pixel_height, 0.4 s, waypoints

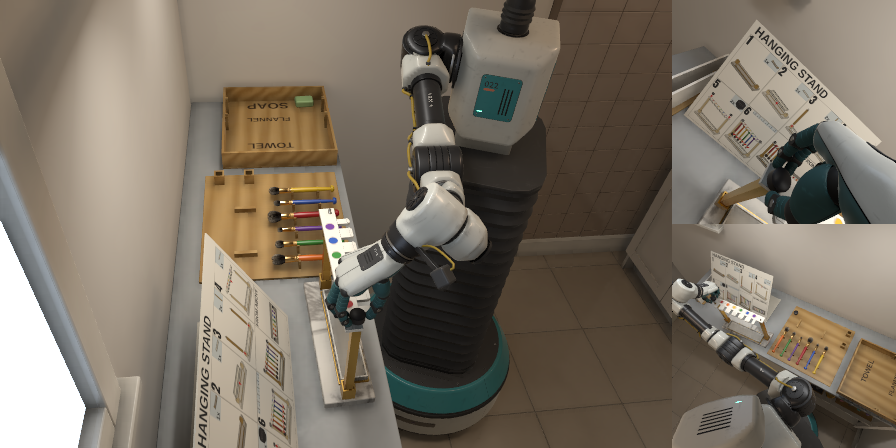R 79 756 602, 1 100 1, -97 1 -23, 25, tips 17 27 124, 25 66 125, 6 67 126, -10 40 59, -22 40 54. Base. Camera 1016, 4 68 73, 100 -6 0

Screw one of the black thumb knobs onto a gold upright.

R357314259499423499501t499501500i500499500m500500500r500500500l500500500 B500500500
